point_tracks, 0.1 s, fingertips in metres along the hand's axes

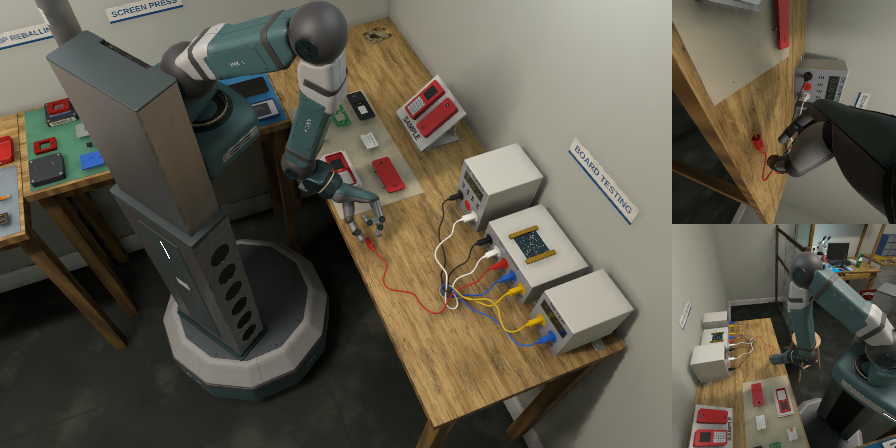R 79 24 1271, 28 95 17, 93 -31 18, 13, tips 15 27 124, 15 66 125, 6 44 74. Base. Camera 1908, -2 -56 -83
0: (354.7, 183.6, 1.251)
1: (362.2, 235.5, 1.268)
2: (375.5, 231.0, 1.274)
3 thumb: (0.015, 0.027, 0.124)
4 index: (0.015, 0.066, 0.125)
5 middle: (0.006, 0.044, 0.074)
base: (0.000, 0.000, 0.000)

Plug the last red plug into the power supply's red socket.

0: (354.7, 184.8, 1.255)
1: (362.3, 236.4, 1.272)
2: (375.4, 232.0, 1.278)
